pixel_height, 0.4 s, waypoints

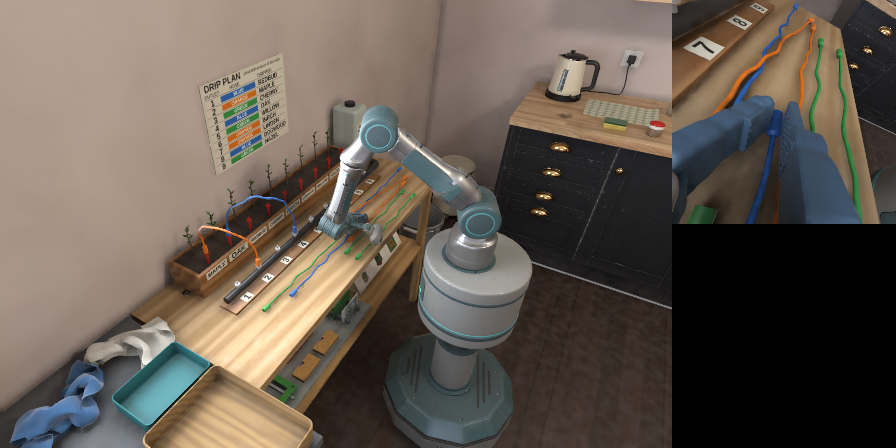R 96 983 1358, 45 43 78, 88 -12 -45, 12. Base. Camera 1001, -1 60 80, 100 1 0

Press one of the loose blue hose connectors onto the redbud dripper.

R356209055491502507488 B500500500
